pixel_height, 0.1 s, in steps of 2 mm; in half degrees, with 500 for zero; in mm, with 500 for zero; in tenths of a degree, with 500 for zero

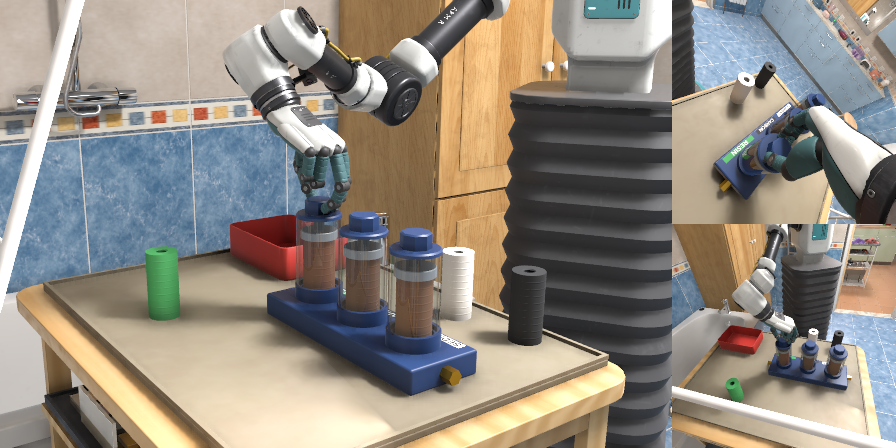R -21 256 1106, 0 100 0, 81 0 -58, 24, tips 29 26 123, 22 66 125, 4 65 124, -10 43 56, -22 42 51. Base. Camera 1244, 0 25 97, 100 0 0

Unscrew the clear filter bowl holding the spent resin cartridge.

R319201494500480500476t496519493i500489496m502493497r500500500l500500500 B500500500
